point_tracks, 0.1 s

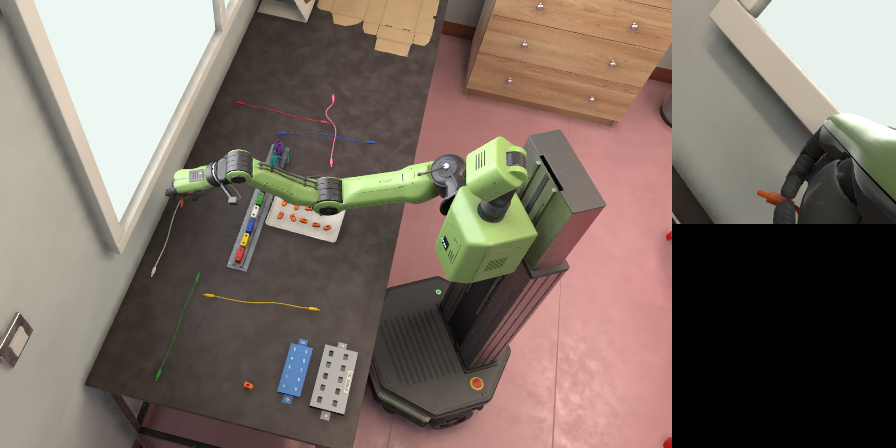R -420 -68 1776, -40 38 83, -91 -10 -40, 0, tips 18 37 106, 19 56 107, 7 45 63, -10 43 56. Base. Camera 1669, 7 -53 -84
0: (190.2, 178.5, 1.676)
1: (184.1, 198.2, 1.780)
2: (176.7, 197.3, 1.772)
3: (0.018, 0.037, 0.106)
4: (0.019, 0.056, 0.107)
5: (0.007, 0.045, 0.063)
6: (-0.010, 0.043, 0.056)
base: (0.000, 0.000, 0.000)

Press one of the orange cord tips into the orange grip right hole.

0: (193.1, 171.7, 1.652)
1: (184.0, 187.6, 1.757)
2: (176.7, 187.2, 1.748)
3: (0.018, 0.042, 0.103)
4: (0.020, 0.050, 0.104)
